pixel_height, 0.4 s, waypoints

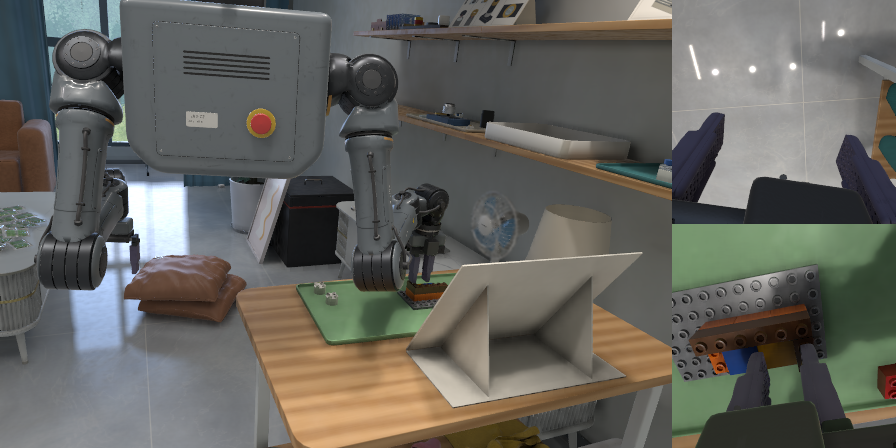R 257 526 1219, -1 100 0, -95 -1 -32, 28. L -505 526 1146, 0 100 0, 99 0 10, 94. Base. Camera 591, 2 31 95, 100 -8 0

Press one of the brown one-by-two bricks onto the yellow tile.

R418276064500500499499 L111266065 B500500500
